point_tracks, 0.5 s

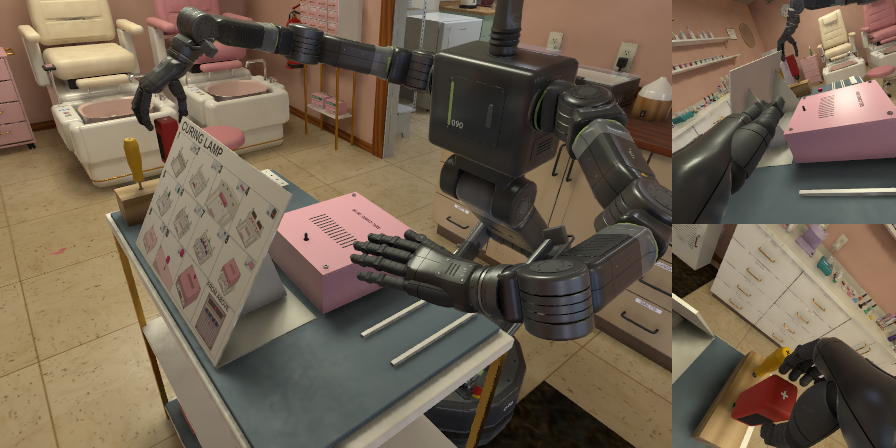R -391 -236 1020, -6 84 54, -80 28 -53, 59, tips 15 10 124, 21 84 126, 4 83 126, -13 83 122, -28 86 109. L 119 97 662, -20 46 86, 79 60 -13, 30, tips 55 -104 74, 27 -144 97, 4 -154 102, -18 -145 98, -40 -122 85. Base. Camera 577, 2 -85 -53
0: (156.2, 66.6, 0.955)
1: (181.3, 117.7, 1.041)
2: (146.8, 123.2, 0.999)
3: (0.015, 0.010, 0.124)
4: (0.021, 0.084, 0.126)
5: (0.004, 0.083, 0.126)
6: (-0.013, 0.083, 0.122)
7: (-0.028, 0.086, 0.109)
10: (449.5, 255.9, 0.558)
11: (429.0, 298.6, 0.658)
12: (401.5, 277.8, 0.665)
13: (0.055, -0.104, 0.074)
14: (0.027, -0.144, 0.097)
15: (0.004, -0.154, 0.102)
16: (-0.018, -0.145, 0.098)
17: (-0.040, -0.122, 0.085)
base: (0.000, 0.000, 0.000)

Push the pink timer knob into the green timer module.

0: (174.4, 43.7, 0.954)
1: (200.2, 98.5, 1.029)
2: (164.2, 99.7, 1.010)
4: (0.021, 0.083, 0.126)
10: (449.9, 255.9, 0.558)
11: (429.3, 298.6, 0.658)
12: (401.8, 277.8, 0.665)
13: (0.055, -0.103, 0.074)
14: (0.027, -0.143, 0.097)
16: (-0.018, -0.145, 0.097)
